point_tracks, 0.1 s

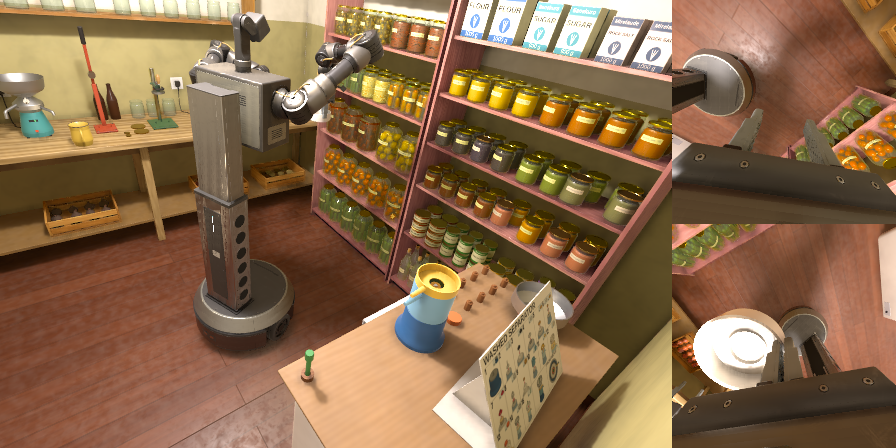R -59 -537 1724, -10 83 55, 43 54 -73, 4. L -434 -574 2037, -11 83 55, 44 -46 77, 57. Base. Camera 1685, 11 -83 -55
0: (325.2, 89.3, 1.658)
1: (322.1, 113.8, 1.733)
2: (324.0, 115.2, 1.716)
10: (260.5, 103.8, 1.971)
11: (264.8, 123.1, 2.067)
12: (256.7, 126.3, 2.007)
base: (0.000, 0.000, 0.000)

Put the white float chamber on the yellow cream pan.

0: (325.3, 89.2, 1.657)
1: (322.1, 113.7, 1.733)
2: (324.1, 115.2, 1.715)
10: (260.6, 103.8, 1.971)
11: (264.8, 123.1, 2.067)
12: (256.7, 126.2, 2.007)
base: (0.007, 0.000, -0.098)
